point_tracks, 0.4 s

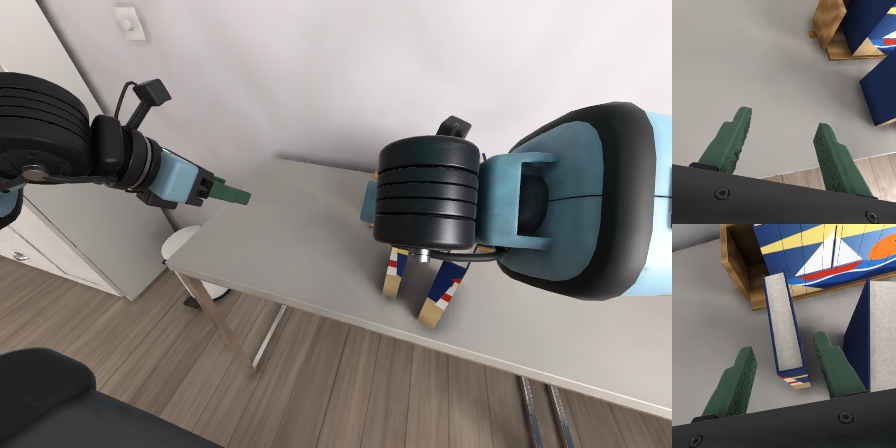R 111 -11 386, 23 4 97, 95 21 -23, 52. L -174 -55 408, 44 12 89, 80 40 -45, 57. Base. Head 17 42. Camera 463, 0 -74 -67
0: (413.2, 208.5, 0.269)
1: (384.1, 211.1, 0.394)
2: (431.6, 220.9, 0.377)
10: (145.8, 164.5, 0.301)
11: (242.7, 197.3, 0.391)
12: (213.8, 181.2, 0.425)
base: (0.000, 0.000, 0.000)
head: (0.301, 0.738)

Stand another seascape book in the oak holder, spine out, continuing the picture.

0: (408.0, 227.7, 0.302)
1: (384.2, 225.0, 0.426)
2: (423.7, 233.0, 0.412)
10: (146.0, 164.6, 0.302)
11: (242.8, 197.3, 0.391)
12: (213.9, 181.2, 0.426)
